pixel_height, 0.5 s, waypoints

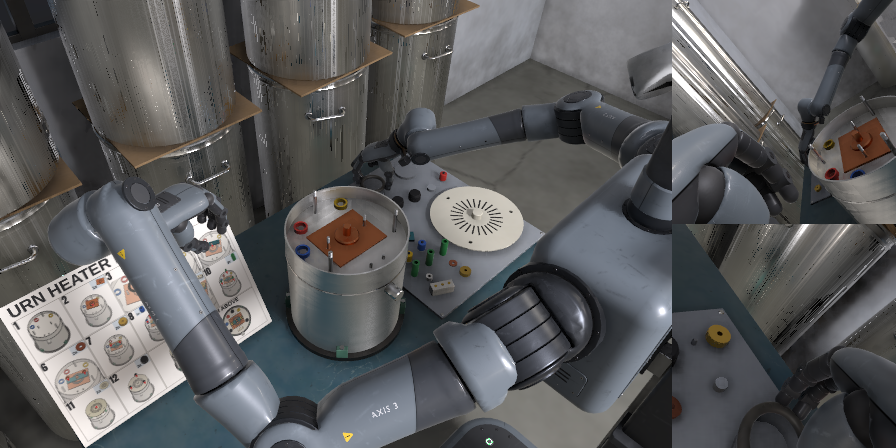R 100 953 1121, 1 100 1, -91 0 41, 63, tips 17 6 124, 27 86 125, 6 85 125, -14 43 56. L -196 619 599, 18 94 30, -49 35 -80, 20, tips 17 -29 123, 25 -65 125, 6 -65 124, -14 -66 121. Base. Camera 991, 0 70 71, 100 0 0

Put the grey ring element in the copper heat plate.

R370168132499504500485t501514500i499493500m500494499r500500500 L209234372500500500501t500501500i500500500m500500500r500500500 B500500500
